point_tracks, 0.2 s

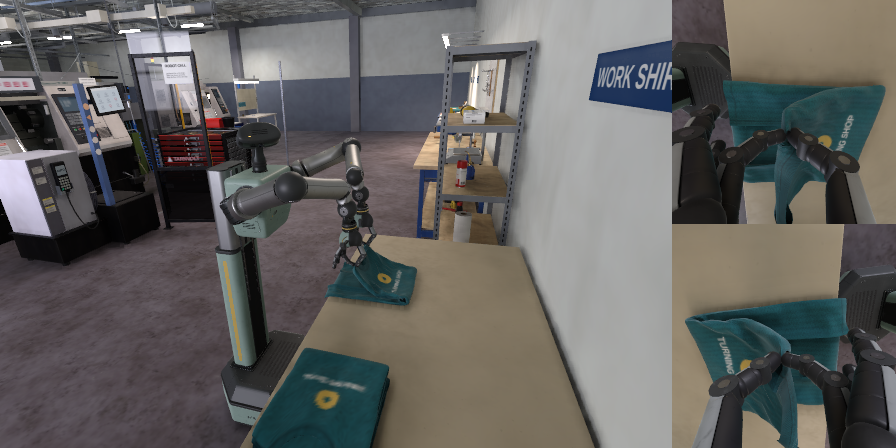R 74 161 1441, 13 93 34, -94 1 34, 0, tips 0 -12 143, 23 78 145, 0 4 142, -23 78 145. L 135 87 1628, 11 93 34, 94 0 -33, 0, tips 0 13 143, 23 -78 145, 0 -5 142, -23 -78 145. Base. Camera 822, -3 -93 -36
0: (350.0, 235.3, 1.401)
1: (355.7, 262.7, 1.438)
2: (350.9, 262.6, 1.444)
3: (0.000, -0.012, 0.143)
4: (0.023, 0.078, 0.145)
5: (0.000, 0.004, 0.142)
6: (-0.023, 0.078, 0.145)
10: (362.2, 217.5, 1.587)
11: (366.7, 242.2, 1.625)
12: (362.4, 242.1, 1.631)
13: (0.000, 0.013, 0.143)
14: (0.023, -0.078, 0.145)
15: (0.000, -0.005, 0.142)
16: (-0.023, -0.078, 0.145)
base: (0.000, 0.000, 0.000)

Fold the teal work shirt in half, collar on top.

0: (351.1, 235.4, 1.399)
1: (356.8, 262.8, 1.436)
2: (352.0, 262.7, 1.443)
3: (0.000, 0.014, 0.128)
5: (0.000, -0.027, 0.120)
10: (363.2, 217.5, 1.586)
11: (367.7, 242.2, 1.623)
12: (363.4, 242.1, 1.630)
13: (0.000, -0.014, 0.128)
15: (0.000, 0.027, 0.119)
base: (-0.003, 0.000, 0.000)
